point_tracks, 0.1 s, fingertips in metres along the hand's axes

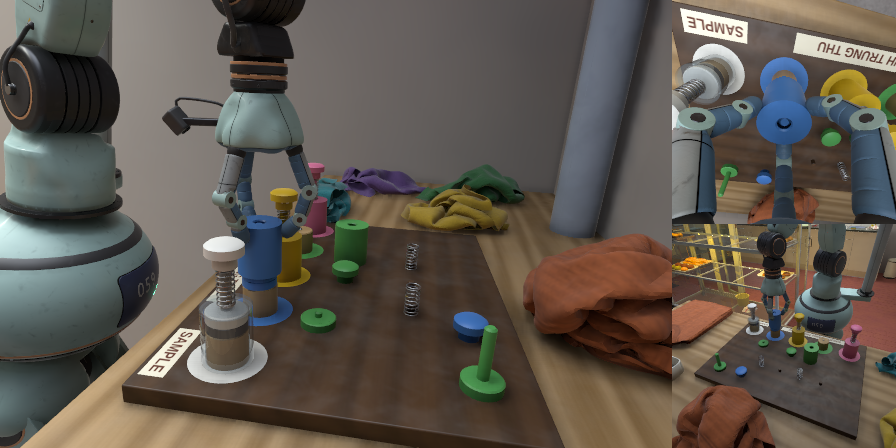R -88 1 523, -5 95 31, 48 -25 84, 46, tips 0 -32 146, 27 16 146, -26 15 147. Base. Camera 297, 4 -95 -31
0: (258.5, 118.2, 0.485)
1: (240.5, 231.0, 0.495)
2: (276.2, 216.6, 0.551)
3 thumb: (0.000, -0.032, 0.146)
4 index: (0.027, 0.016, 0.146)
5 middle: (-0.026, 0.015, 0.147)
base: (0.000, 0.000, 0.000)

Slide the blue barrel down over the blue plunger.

0: (258.6, 128.5, 0.489)
1: (245.1, 238.5, 0.505)
2: (272.6, 226.7, 0.548)
3 thumb: (0.000, -0.021, 0.143)
4 index: (0.014, 0.008, 0.141)
5 middle: (-0.012, 0.006, 0.141)
